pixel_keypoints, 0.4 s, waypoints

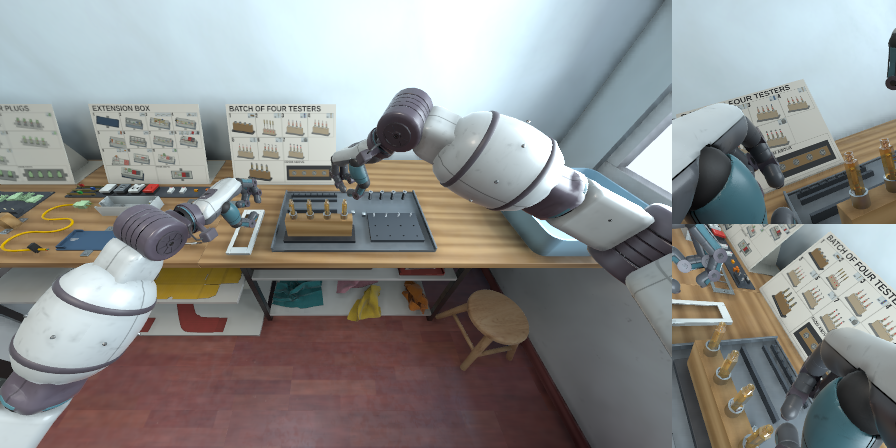R 32 -84 614, -1 70 71, -64 -55 53, 0, tips 24 45 134, 27 71 135, 9 55 86. L -218 -43 624, 40 25 88, -7 97 -24, 10, tips 24 -36 133, 26 -80 135, 9 -54 92. Base. Head 0 45. Camera 545, 0 -71 -71

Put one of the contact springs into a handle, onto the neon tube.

R538383549536445539529438545t500497500i499505500m500500505 L385452500t500499500m499500500 B500500500
